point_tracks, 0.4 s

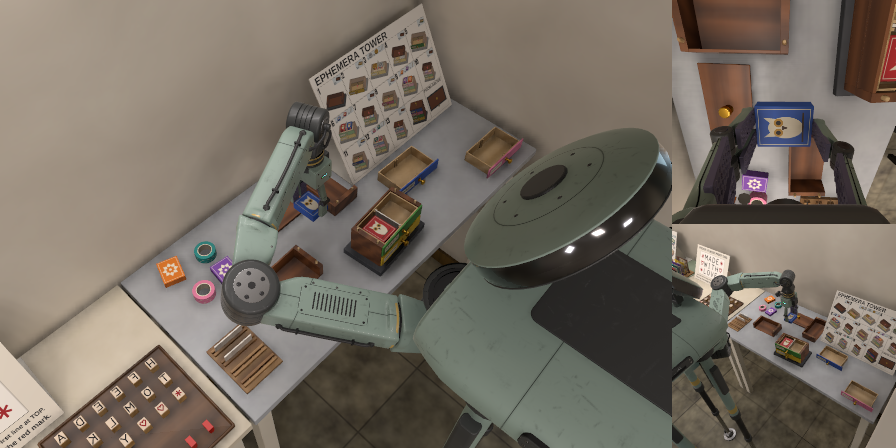R -58 -52 1370, -1 59 81, 75 54 -38, 61. Base. Camera 2005, 0 -59 -81
0: (308.3, 164.6, 1.273)
1: (296.4, 190.7, 1.385)
2: (322.8, 209.5, 1.354)
base: (0.000, 0.000, 0.000)

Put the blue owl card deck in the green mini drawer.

0: (357.3, 157.0, 1.263)
1: (342.3, 184.8, 1.374)
2: (368.8, 201.9, 1.345)
